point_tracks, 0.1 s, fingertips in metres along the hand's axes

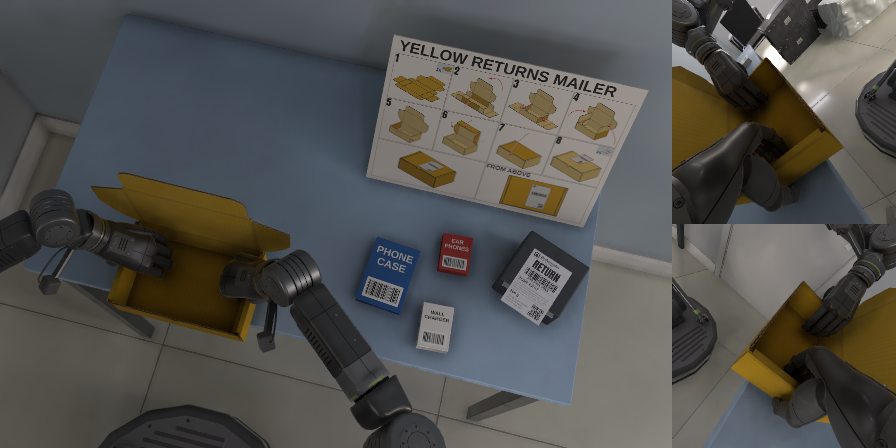R -153 128 1310, 10 27 96, -97 -20 16, 21, tips 16 31 123, 21 67 125, 4 67 125, -12 66 121, -28 65 110. L -355 75 1326, -6 21 98, -96 -27 0, 47, tips 15 -16 124, 21 -78 125, 4 -78 125, -12 -78 121, -27 -80 109. Base. Camera 2082, 1 -32 -95
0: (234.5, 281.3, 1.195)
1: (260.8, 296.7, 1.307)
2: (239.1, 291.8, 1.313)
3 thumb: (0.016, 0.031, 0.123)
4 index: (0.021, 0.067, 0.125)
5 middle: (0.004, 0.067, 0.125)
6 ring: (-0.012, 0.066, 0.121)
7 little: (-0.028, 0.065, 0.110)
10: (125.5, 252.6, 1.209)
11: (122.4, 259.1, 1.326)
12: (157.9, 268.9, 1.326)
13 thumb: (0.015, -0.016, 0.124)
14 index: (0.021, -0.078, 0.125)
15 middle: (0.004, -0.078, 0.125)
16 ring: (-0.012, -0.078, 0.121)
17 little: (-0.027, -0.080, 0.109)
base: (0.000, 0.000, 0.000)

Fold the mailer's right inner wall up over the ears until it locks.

0: (235.3, 281.3, 1.197)
1: (256.6, 295.5, 1.310)
2: (245.1, 292.9, 1.313)
3 thumb: (0.018, 0.051, 0.116)
4 index: (0.020, 0.054, 0.121)
5 middle: (0.004, 0.059, 0.122)
6 ring: (-0.012, 0.064, 0.120)
7 little: (-0.028, 0.063, 0.110)
10: (127.6, 255.0, 1.218)
11: (121.7, 260.5, 1.334)
12: (158.9, 270.9, 1.336)
14 index: (0.022, -0.084, 0.127)
17 little: (-0.028, -0.081, 0.109)
